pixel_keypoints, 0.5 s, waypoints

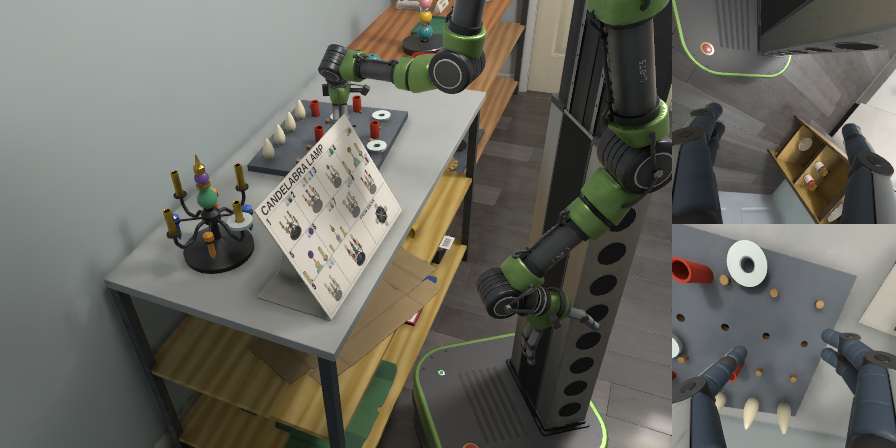R 17 -281 1791, 7 79 61, -3 62 -79, 82, tips 0 -50 145, 12 49 147, -12 49 147. L 472 245 1303, 45 65 61, 88 -46 -16, 126, tips 0 75 145, 12 -74 147, -12 -74 147. Base. Camera 1810, -7 -78 -62

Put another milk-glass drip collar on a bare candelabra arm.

R537296526543339526534367526t500500500i500500500m500500500 L708623500 B500500500
